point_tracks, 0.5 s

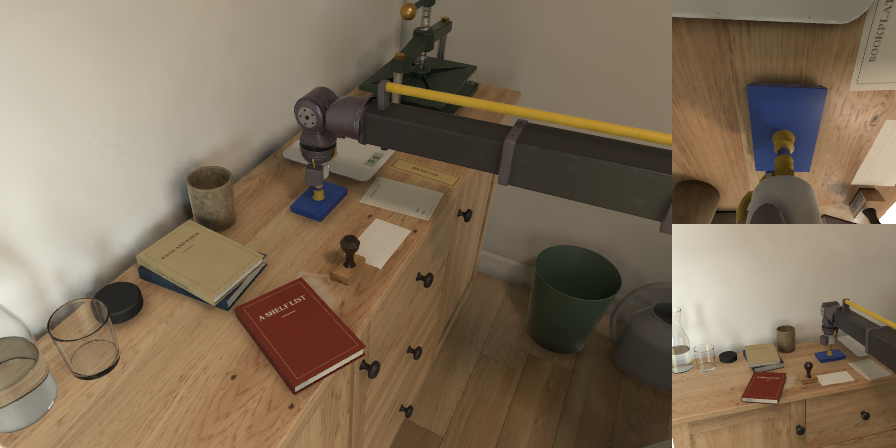R -34 -54 1118, -1 79 62, 97 15 -18, 0. Camera 1465, 0 -79 -61
0: (317.0, 144.2, 1.044)
1: (313.1, 195.7, 1.120)
2: (322.7, 197.1, 1.116)

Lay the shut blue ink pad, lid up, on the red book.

0: (316.3, 124.1, 1.001)
1: (312.2, 179.1, 1.077)
2: (322.2, 180.5, 1.073)
